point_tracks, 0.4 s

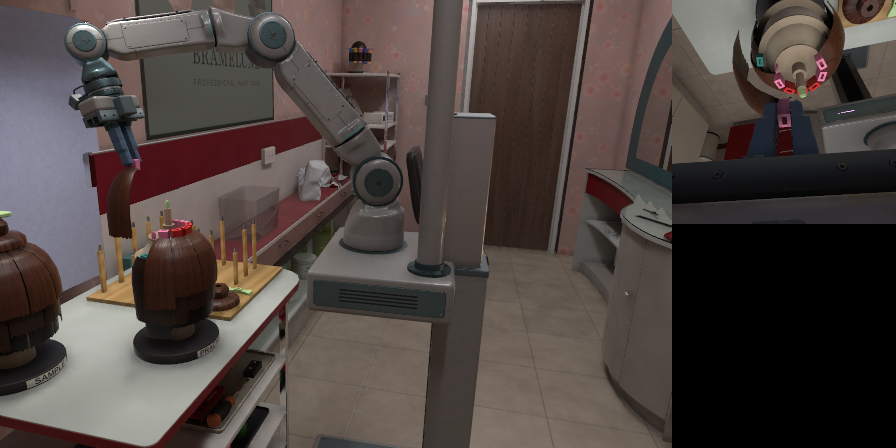R -406 -129 982, 31 94 14, 36 -25 90, 12. Base. Camera 1355, 2 -96 -27
0: (107.0, 98.4, 0.965)
1: (123.8, 158.7, 0.967)
2: (135.4, 156.6, 0.996)
base: (0.000, 0.000, 0.000)

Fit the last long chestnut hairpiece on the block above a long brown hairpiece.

0: (112.7, 143.5, 0.949)
1: (126.1, 205.2, 0.947)
2: (137.9, 202.6, 0.969)
